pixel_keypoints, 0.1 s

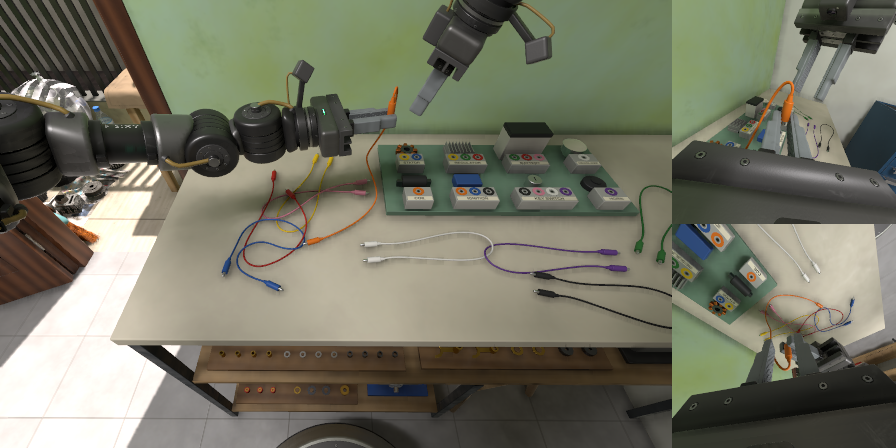R 132 -190 482, -30 50 81, -42 69 -58, 28. L 85 -177 527, 98 -16 13, 21 75 -63, 11. Base. Camera 535, 0 -64 -77

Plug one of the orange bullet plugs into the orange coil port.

R623189551576300525577321528 L479354501551345507548336495 B500500500
